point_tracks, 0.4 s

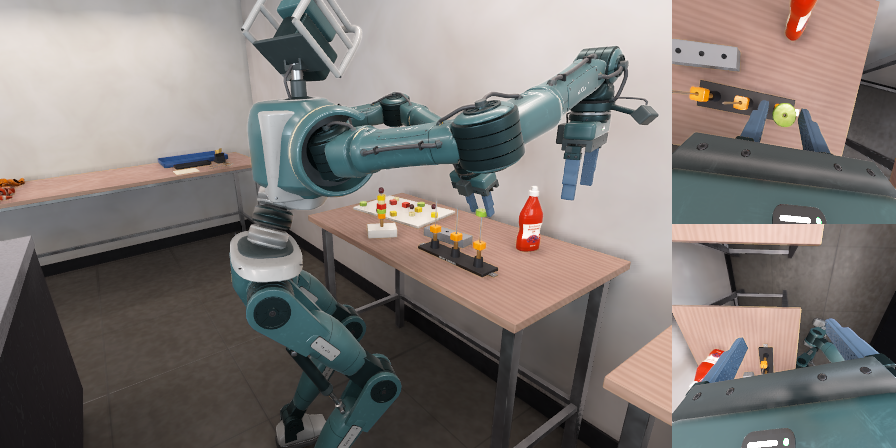R 456 -72 743, 5 94 34, -69 28 -66, 110. L 388 -40 1049, 42 75 51, 52 26 -81, 42. Base. Camera 518, -6 -94 -34
0: (587.7, 119.2, 0.702)
1: (586.5, 177.6, 0.786)
2: (566.6, 192.7, 0.700)
10: (469.9, 171.2, 0.987)
11: (490.7, 210.8, 1.024)
12: (471.5, 205.4, 1.074)
base: (0.000, 0.000, 0.000)

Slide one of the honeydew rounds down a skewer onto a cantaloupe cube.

0: (587.8, 119.3, 0.702)
1: (586.5, 177.7, 0.786)
2: (566.6, 192.8, 0.700)
10: (476.4, 164.2, 0.994)
11: (491.4, 208.4, 1.022)
12: (472.1, 203.1, 1.073)
